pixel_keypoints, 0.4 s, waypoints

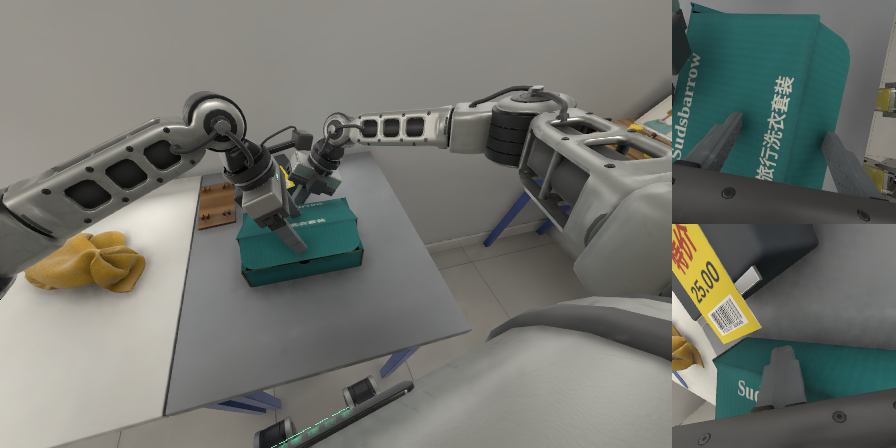R -100 -45 585, -55 66 52, 80 25 54, 0. L -71 7 438, 36 62 69, 21 67 -71, 81. Base. Head -23 50. Camera 1275, 0 -64 -77

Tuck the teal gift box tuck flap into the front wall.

R483413500454469500461472500 L422441492463539524457480498 B500500500
